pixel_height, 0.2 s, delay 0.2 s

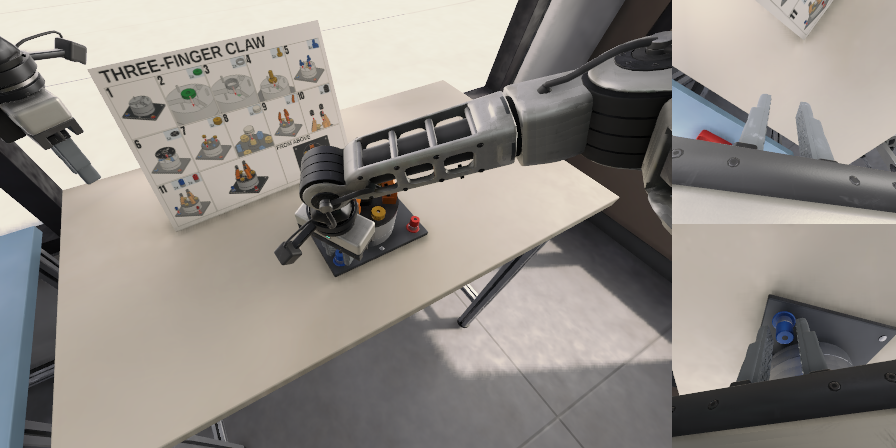R 7 456 295, 9 99 14, -84 0 54, 26. L -373 302 342, 0 100 0, 81 0 -59, 28. Base. Head 0 52. Camera 495, 0 78 62, 100 0 0

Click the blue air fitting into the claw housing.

R346233103497500502540 L081168193 B500500500
